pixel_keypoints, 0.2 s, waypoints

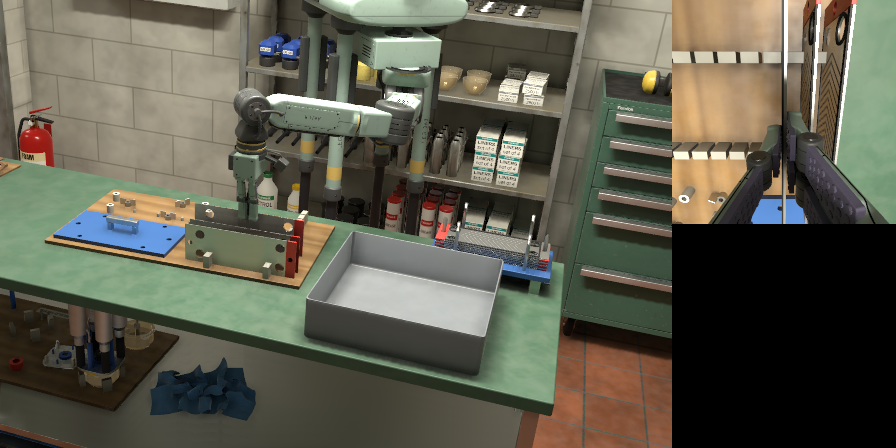R -196 -27 1805, -7 91 41, -23 39 -89, 3. Base. Camera 870, 7 -91 -42

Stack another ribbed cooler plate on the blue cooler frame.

R415373489415448487412451490 B500500500
